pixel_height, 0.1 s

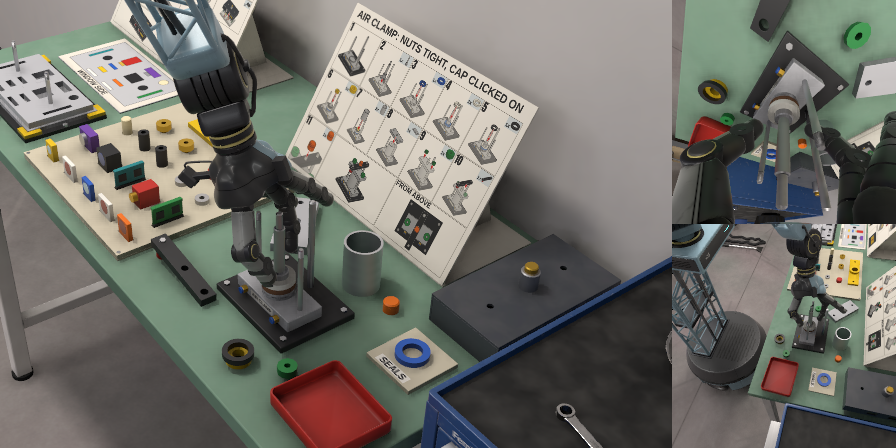R -50 886 1119, 32 94 -12, 36 0 93, 55, tips 0 -40 176, 30 125 157, 0 38 178, -30 125 156. Base. Camera 981, 2 60 80, 100 -4 0

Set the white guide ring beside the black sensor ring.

R276254094500500500501t500500500i500499501m500500500r500500499 B500500500
